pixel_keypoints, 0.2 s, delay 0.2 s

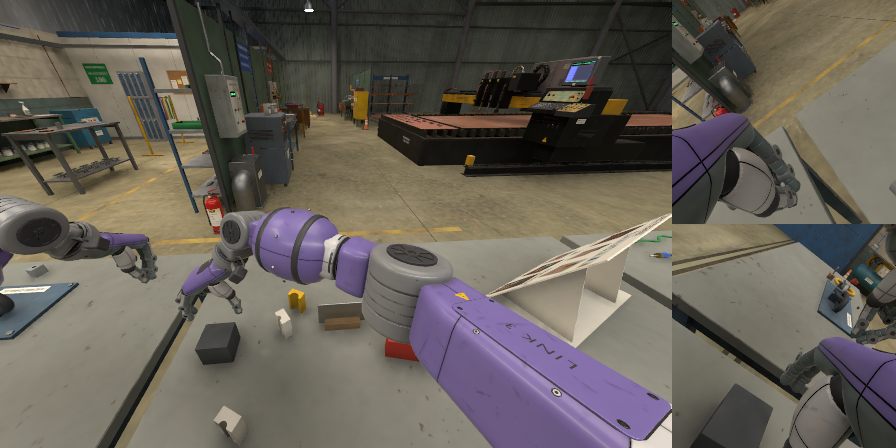R -265 190 489, 0 86 51, -100 5 -8, 82, tips 15 -2 124, 23 95 125, 6 96 125, -10 40 66. L -419 115 493, 0 86 51, 5 51 -86, 0, tips 15 -44 124, 24 -53 126, 6 -51 125, -10 -41 60. Base. Head -5 31. Camera 521, 0 -86 -51

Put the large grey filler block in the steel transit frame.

R361571500402629500356635502t500500500i500500500m500501500r500500500 L283507500t500497499i500502499m500502499r500500500 B500500500
